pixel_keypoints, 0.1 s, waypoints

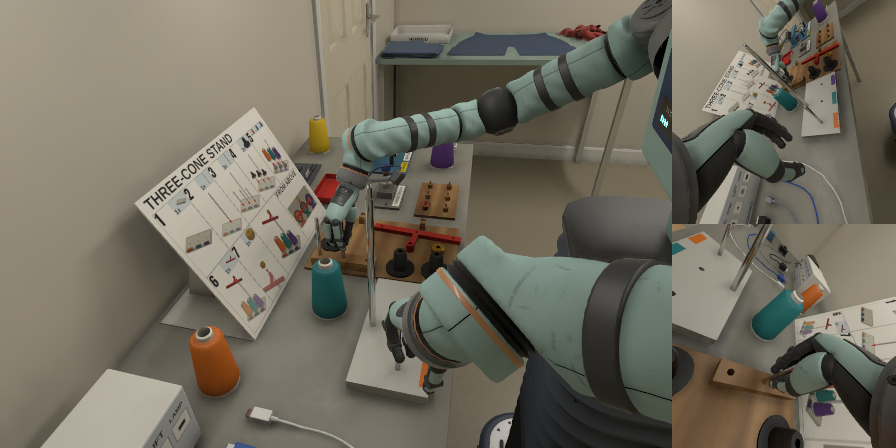R 13 37 886, 7 83 56, -67 45 -59, 1, tips 13 32 105, 20 47 106, 5 44 106. L 84 149 463, 7 83 55, 40 48 -78, 32, tips 13 -17 105, 20 -62 106, 5 -62 105. Base. Camera 587, -7 -83 -55

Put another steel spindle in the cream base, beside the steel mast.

R502435488508513486503517490t500506498i499497499m500498499 L582582500594743496564684503t501501500i500500500m500499500 B501500500
